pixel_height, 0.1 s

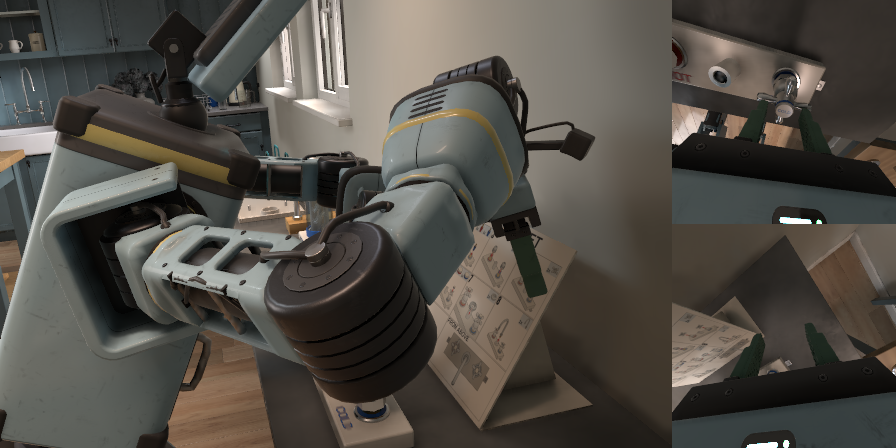R 202 262 628, 29 96 0, -16 5 -99, 56. L 17 439 785, -16 99 -5, 26 0 -97, 43. Base. Camera 570, -2 29 96, 100 7 0

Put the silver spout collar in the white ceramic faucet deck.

R529271307 L367350133 B500500500
